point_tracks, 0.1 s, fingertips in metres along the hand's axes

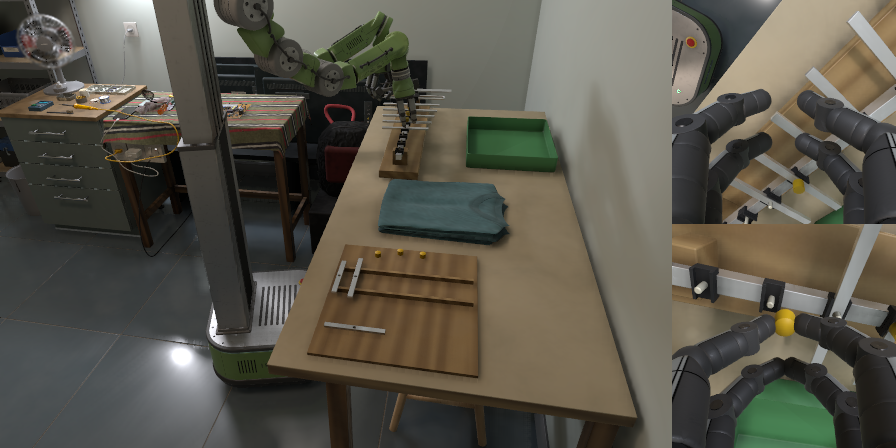R 249 -356 1790, 22 85 48, -1 -49 87, 10, tips 18 -12 146, 18 14 146, -18 5 145, -18 -6 145. L 170 -483 1956, 6 84 54, 87 -30 38, 18, tips 18 17 147, 18 -17 146, -18 -17 146, -18 17 147. Base. Camera 827, -4 -84 -54
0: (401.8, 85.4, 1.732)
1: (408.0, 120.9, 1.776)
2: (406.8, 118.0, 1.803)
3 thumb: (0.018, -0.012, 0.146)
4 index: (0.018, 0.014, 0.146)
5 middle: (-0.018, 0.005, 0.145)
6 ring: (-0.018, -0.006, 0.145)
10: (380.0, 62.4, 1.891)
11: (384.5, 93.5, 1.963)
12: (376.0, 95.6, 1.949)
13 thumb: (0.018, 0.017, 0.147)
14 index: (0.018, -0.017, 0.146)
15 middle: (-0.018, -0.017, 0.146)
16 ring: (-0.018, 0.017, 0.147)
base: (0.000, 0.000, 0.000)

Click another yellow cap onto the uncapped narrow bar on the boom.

0: (403.9, 83.2, 1.763)
1: (409.4, 117.6, 1.814)
2: (409.7, 115.5, 1.830)
3 thumb: (0.018, -0.001, 0.142)
4 index: (0.018, -0.002, 0.139)
5 middle: (-0.018, -0.008, 0.138)
6 ring: (-0.018, 0.008, 0.138)
10: (378.5, 61.6, 1.898)
11: (382.7, 92.7, 1.969)
12: (374.1, 94.6, 1.956)
13 thumb: (0.018, 0.016, 0.147)
